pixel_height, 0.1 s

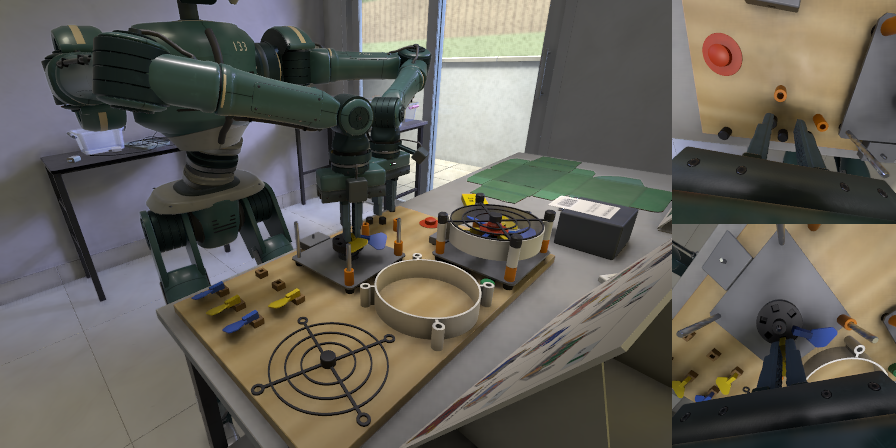R 16 299 607, -1 100 0, 97 1 24, 7. L 96 325 786, 0 100 0, -79 0 -61, 28. Base. Camera 394, -2 42 91, 100 4 0

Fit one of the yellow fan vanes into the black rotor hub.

R351235090500500500493 L383206069 B500500500
